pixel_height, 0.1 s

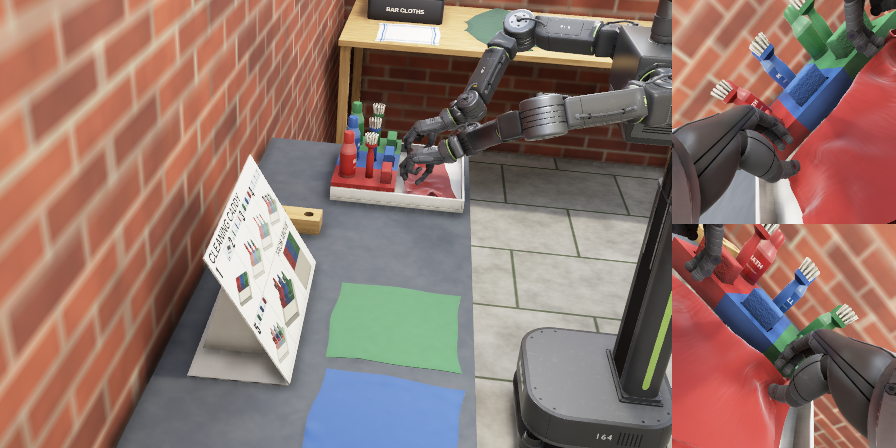R 268 944 2068, -30 95 4, -95 -30 -3, 21, tips 13 23 104, 20 56 105, 5 56 105, -8 34 55, -18 32 50. L 245 944 1894, -30 95 4, 91 30 -28, 21, tips 13 -23 104, 20 -56 105, 5 -56 105, -8 -34 56, -18 -32 50. Base. Camera 996, 2 50 87, 100 -4 0

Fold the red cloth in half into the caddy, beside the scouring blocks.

R419145068498503490501t500500500i500500500m500500500r499500500l501500500 L416173067499497489499t500500500i500500500m500500500l500500500 B500500500
